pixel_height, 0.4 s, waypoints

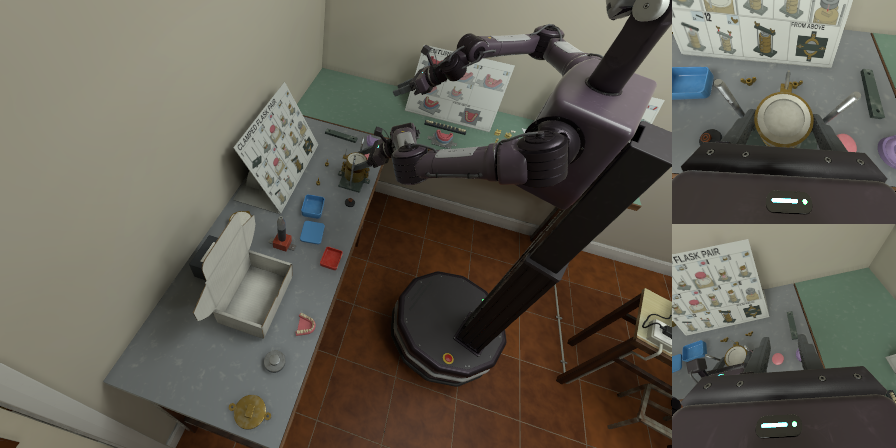R 290 714 1207, -69 64 34, 45 0 90, 39. L 166 942 1068, -72 66 23, 30 0 95, 80. Base. Camera 1039, 7 78 62, 100 -8 0

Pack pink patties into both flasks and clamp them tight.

R398089325 L357160095500500500490 B500500500
